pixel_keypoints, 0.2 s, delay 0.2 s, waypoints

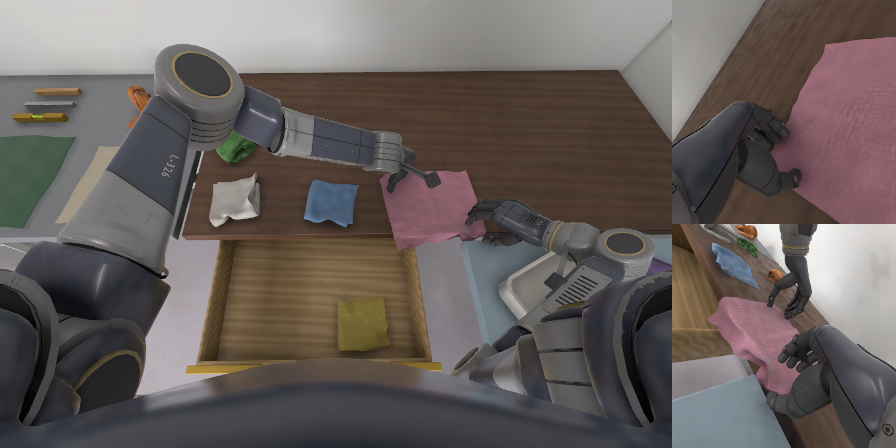R 336 15 642, -23 20 95, -64 -77 1, 42, tips 15 18 125, 21 75 126, 4 75 125, -12 76 122, -27 78 109. L 160 -114 722, 1 45 89, -56 75 -37, 44, tips 15 -17 124, 21 -76 125, 4 -77 125, -12 -77 122, -28 -79 109. Base. Head 0 63. Camera 1412, 0 -45 -89

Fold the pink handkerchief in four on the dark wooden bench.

R689478470652513474637485478t500499500i500500500m500500500r499500500l500500500 L572378456555439466567416462t500500500i500499500m500500500r500500500l500500500 B500500500 E500500
